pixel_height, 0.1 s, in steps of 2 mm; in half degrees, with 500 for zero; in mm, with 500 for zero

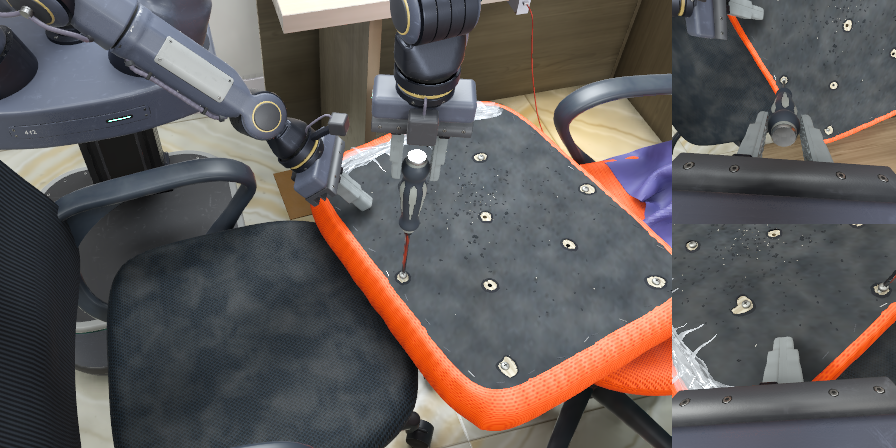R 39 817 737, 68 73 -9, -13 0 -99, 0. L 95 605 601, 0 100 0, 100 0 -9, 35. Camera 1470, 0 76 65, 100 0 0

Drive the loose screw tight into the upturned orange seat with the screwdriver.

R361201326500500501500 L415168432500557500491
